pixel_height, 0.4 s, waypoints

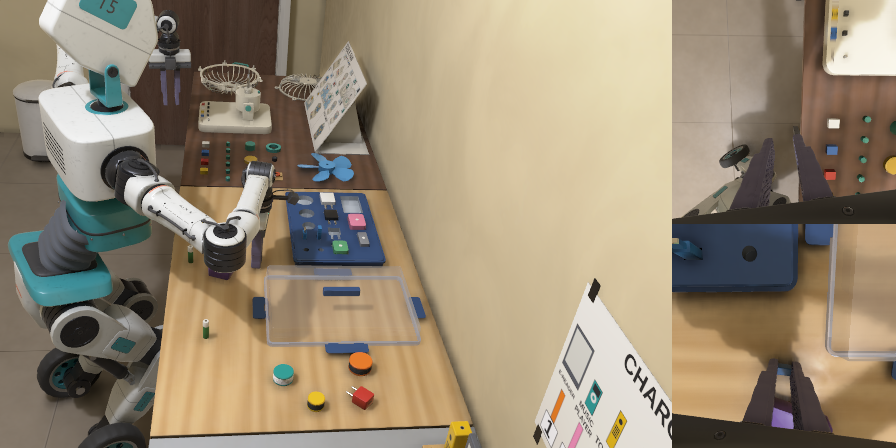R -102 1074 1441, 0 100 0, -2 0 -100, 17. L -449 930 2081, 0 100 1, 96 0 28, 26. Base. Camera 1091, 5 55 84, 100 -10 0

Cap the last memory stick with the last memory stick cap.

R256255033500500500492 L170099162 B500500500
